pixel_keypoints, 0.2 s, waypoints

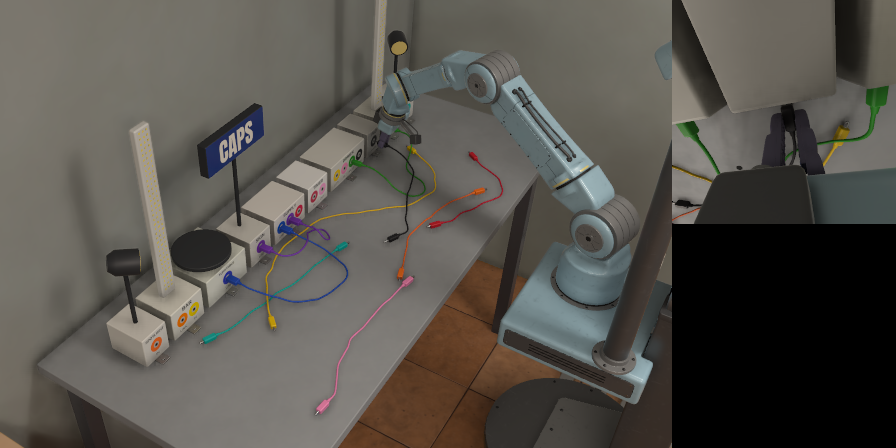R 127 -223 2207, -22 66 72, 53 -54 66, 11. Base. Camera 1286, 1 -77 -64

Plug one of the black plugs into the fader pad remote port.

R556326501542379502546374499 B500500500
